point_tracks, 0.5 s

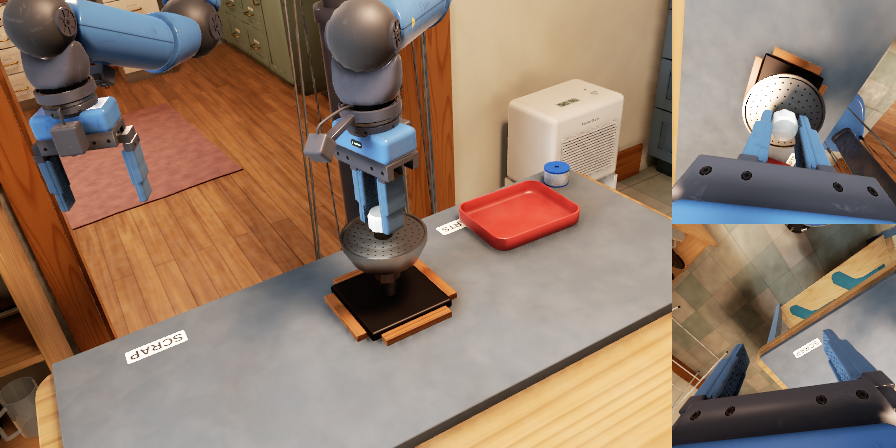R -305 -39 825, 13 84 53, 99 -12 -4, 94. L 56 -11 771, 13 84 53, -61 -36 70, 31. Base. Camera 561, -13 -84 -53
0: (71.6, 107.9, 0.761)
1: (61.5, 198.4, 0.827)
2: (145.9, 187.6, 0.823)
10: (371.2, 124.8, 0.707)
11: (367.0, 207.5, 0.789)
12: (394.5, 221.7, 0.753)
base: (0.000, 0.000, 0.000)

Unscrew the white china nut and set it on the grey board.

0: (71.7, 108.0, 0.761)
1: (61.5, 198.5, 0.827)
2: (145.9, 187.7, 0.822)
10: (371.2, 125.3, 0.707)
11: (358.2, 209.4, 0.789)
12: (403.8, 220.7, 0.753)
